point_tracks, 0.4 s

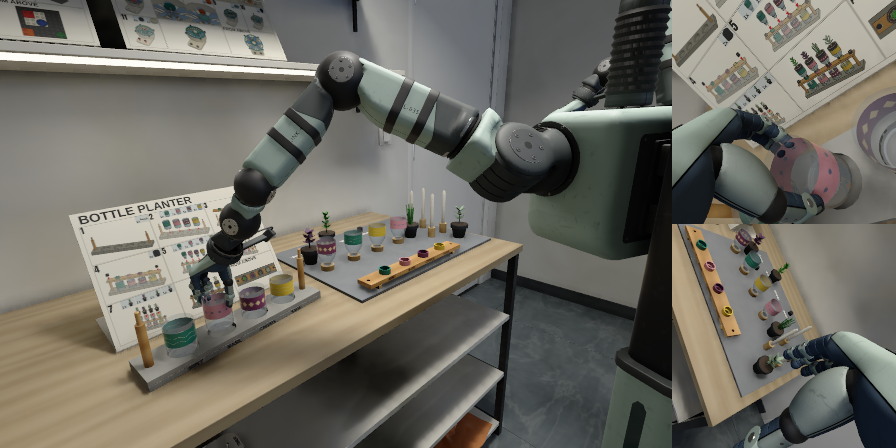R 616 -225 964, 5 96 28, -91 -7 40, 81, tips 13 -10 103, 18 89 104, 3 90 105, -11 90 102. L -242 153 699, 5 96 27, 92 6 -38, 48, tips 13 -8 105, 20 -68 105, 5 -68 105, -8 -36 47. Base. Camera 1218, -5 -96 -28
0: (561.8, 96.7, 0.930)
1: (577.6, 141.9, 0.944)
2: (535.3, 142.8, 0.984)
3: (0.013, -0.010, 0.103)
4: (0.018, 0.089, 0.104)
5: (0.003, 0.090, 0.105)
6: (-0.011, 0.090, 0.102)
10: (206.0, 242.4, 0.666)
11: (228.6, 301.0, 0.686)
12: (202.1, 296.2, 0.711)
13: (0.013, -0.008, 0.105)
14: (0.020, -0.068, 0.105)
15: (0.005, -0.068, 0.105)
16: (-0.008, -0.036, 0.047)
base: (0.000, 0.000, 0.000)

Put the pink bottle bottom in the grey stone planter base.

0: (561.9, 96.7, 0.930)
1: (577.7, 142.0, 0.944)
2: (535.4, 142.8, 0.984)
10: (206.8, 243.7, 0.668)
11: (226.3, 301.5, 0.691)
12: (205.7, 297.7, 0.711)
13: (0.013, -0.023, 0.103)
14: (0.019, -0.060, 0.104)
15: (0.005, -0.063, 0.104)
